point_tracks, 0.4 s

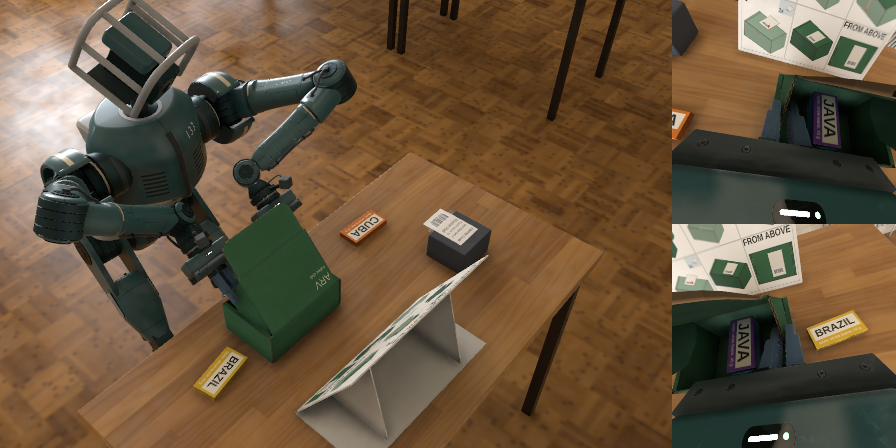R -215 155 1551, 61 79 0, -67 52 -53, 7. L -79 48 1658, 61 79 1, -67 52 -54, 11. Base. Camera 1331, 0 -72 -70
0: (201.3, 250.7, 1.551)
1: (240.0, 291.0, 1.558)
2: (230.7, 298.2, 1.544)
10: (269.1, 202.7, 1.657)
11: (296.2, 247.5, 1.650)
12: (305.4, 240.3, 1.666)
base: (0.000, 0.000, 0.000)

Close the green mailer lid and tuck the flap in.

0: (202.0, 251.1, 1.549)
1: (243.2, 289.6, 1.560)
2: (228.5, 300.8, 1.538)
10: (269.7, 202.5, 1.657)
11: (295.0, 248.6, 1.647)
12: (307.6, 238.9, 1.669)
